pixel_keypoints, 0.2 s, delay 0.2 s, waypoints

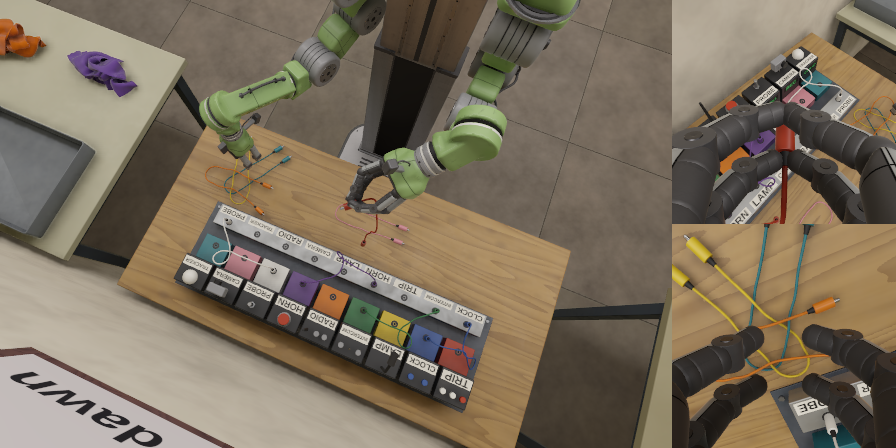R -272 -204 1160, 1 25 97, 73 66 -17, 23, tips 18 -20 147, 18 20 147, -18 20 146, -18 -20 147. L 43 -47 765, -75 40 53, -32 -92 23, 0, tips 18 4 145, 18 -5 145, -18 -8 147, -18 10 147. Base. Camera 1237, 0 -25 -97

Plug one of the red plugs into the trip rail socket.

R399369500404390500414404500t500500500i500500500m500500500r500500500 L586427496t500477485i500535475m500538473r500460473 B500501500
